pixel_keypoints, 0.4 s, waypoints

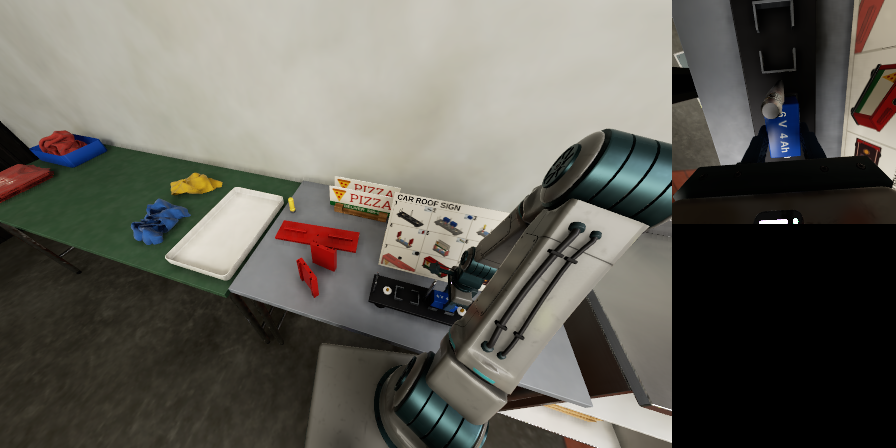R 365 251 736, -1 68 74, 30 -70 65, 41. Base. Camera 781, 0 -69 -73

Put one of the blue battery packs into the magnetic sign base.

R624588511608625515608604505 B500500500
